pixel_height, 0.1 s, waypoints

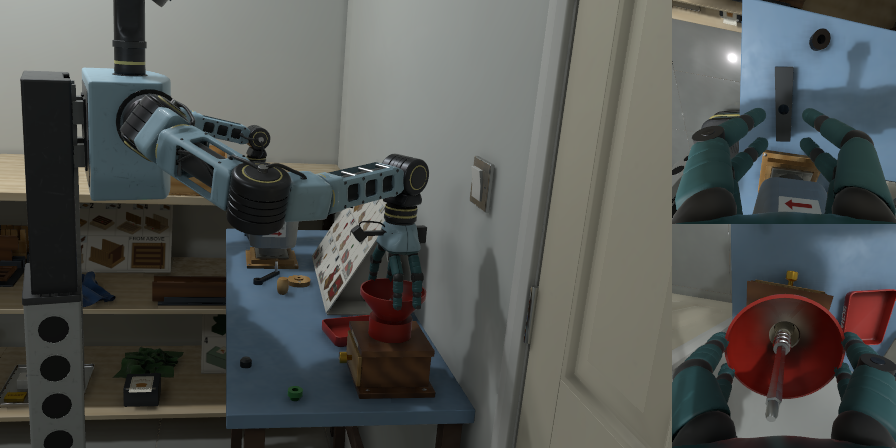R 137 474 1282, 0 100 -1, -31 1 95, 112, tips 19 -64 130, 19 66 130, -19 65 130, -19 -64 131. L -212 556 2119, 0 100 0, 95 1 31, 37, tips 19 26 131, 19 -26 131, -19 -26 131, -19 26 132. Base. Camera 653, 2 27 96, 100 -6 0

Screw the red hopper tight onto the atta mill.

R393289179500498500489t500501500i500500500m500499500r500500500 L253218072501498500507t500504500i500496500m500496500r500504500 B500500500
